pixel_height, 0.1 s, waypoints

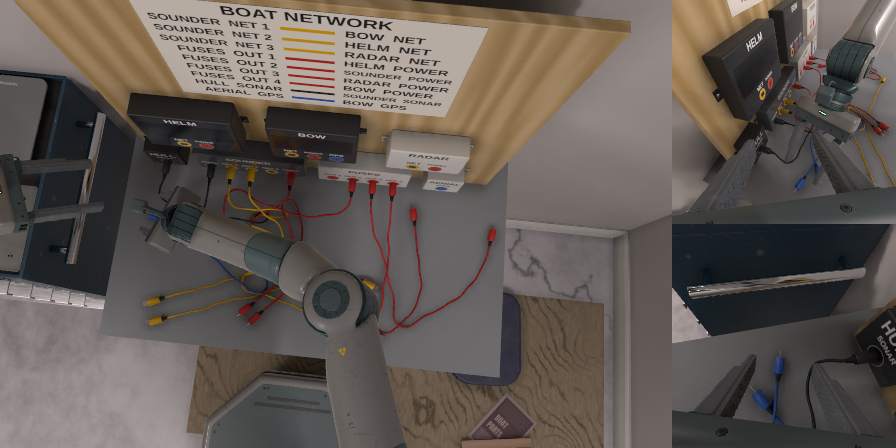R -397 1202 281, -52 81 27, 45 -1 89, 76. L -459 1004 289, 76 59 28, 35 0 -94, 77. Base. Camera 1271, 0 98 21, 100 0 0

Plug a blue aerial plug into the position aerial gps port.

R154214068499500500499 L089185266500500500500 B500500500
